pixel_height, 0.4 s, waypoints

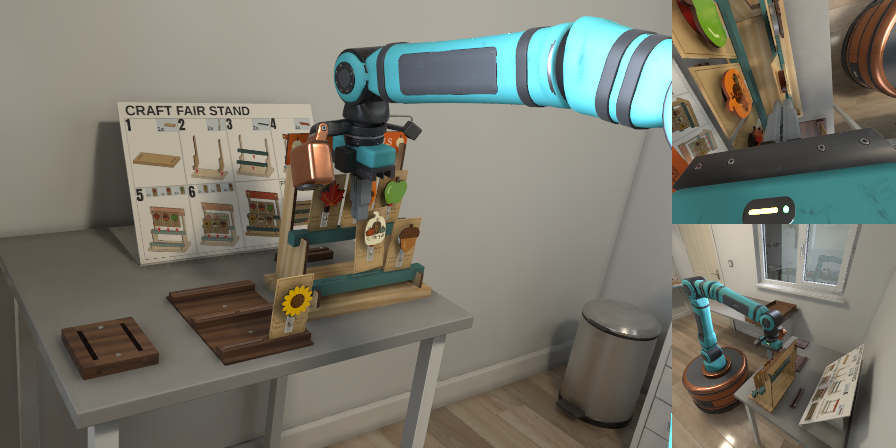R 84 346 1048, 9 99 6, 57 0 -82, 1. Camera 518, 4 33 94, 99 -13 0

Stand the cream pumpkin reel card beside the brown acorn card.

R359212168500500500499
